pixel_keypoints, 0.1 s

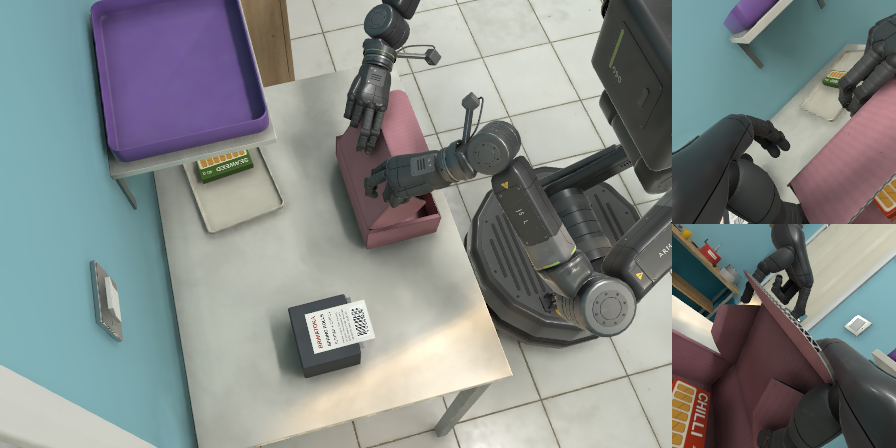R 57 -165 1295, -25 85 47, -8 47 -88, 62, tips 16 7 125, 23 83 125, 7 84 125, -10 41 61, -22 40 55. L 107 -59 1188, -17 41 89, 98 8 16, 63, tips 21 -7 125, 23 -85 126, 7 -85 125, -10 -40 66, -21 -39 59. Base. Camera 1249, -2 -44 -90

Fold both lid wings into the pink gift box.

R546287499529361501527386498t499500500i500501500m500501500r500500501l501500501 L588409508579463508535447498t498501500i500500500m500500500r500500500l500500500 B500500500
